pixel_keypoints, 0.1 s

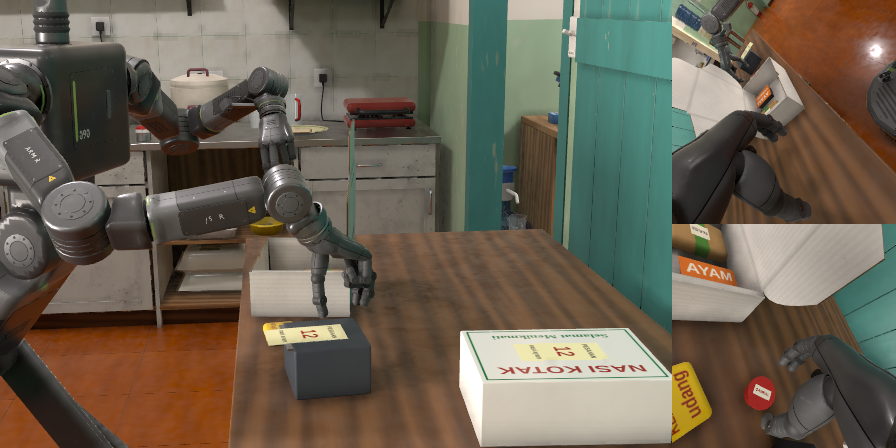R 9 128 1458, 8 98 16, 75 -16 64, 64, tips 16 8 124, 24 87 125, 7 88 125, -10 40 66, -21 39 59. L -131 -101 1993, 19 95 24, 0 -24 97, 88, tips 15 5 124, 24 -98 125, 6 -98 125, -10 -40 66, -22 -39 59. Base. Camera 543, -1 -97 -24

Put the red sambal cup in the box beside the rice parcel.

R499536505484654504525634506t499499500i500501500m500499500r500500501l500500501 L429351500441423500438437500t500500500i500500500m500500500r500500500l500500500 B500500500
